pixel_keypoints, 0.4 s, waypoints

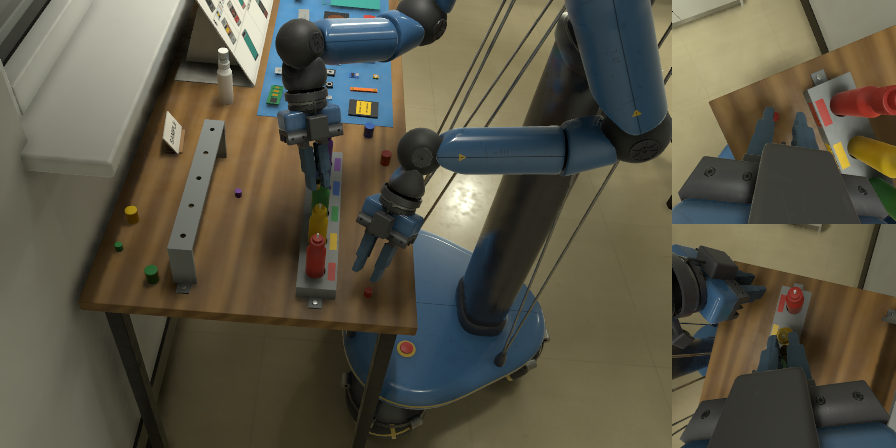R -31 -73 1035, 11 93 34, -92 22 -31, 13. L 56 77 1056, -35 86 37, -81 -48 33, 26. Base. Camera 891, 8 -67 -74

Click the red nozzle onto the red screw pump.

R473334485492437486481442489 L559486500522569496544587497 B501500500
